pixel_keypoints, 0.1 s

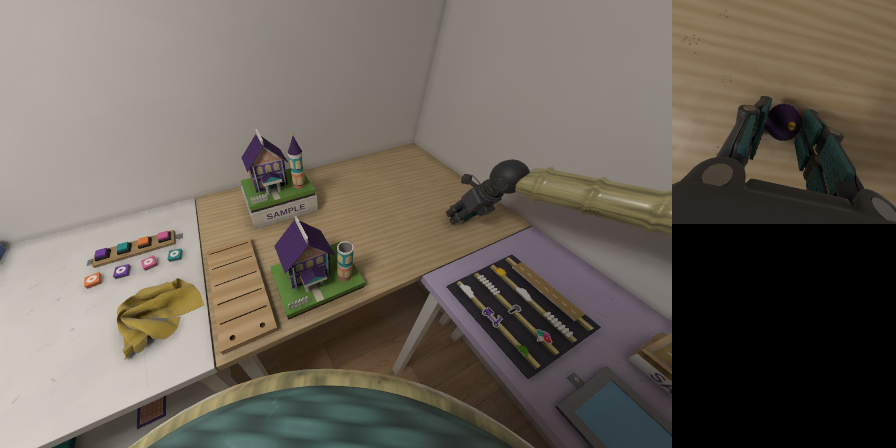R 420 -32 867, -12 39 91, 96 -20 21, 41. Base. Head 5 45. Camera 621, 0 -71 -70

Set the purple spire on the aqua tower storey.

R647450473616479477629475476 B500500500
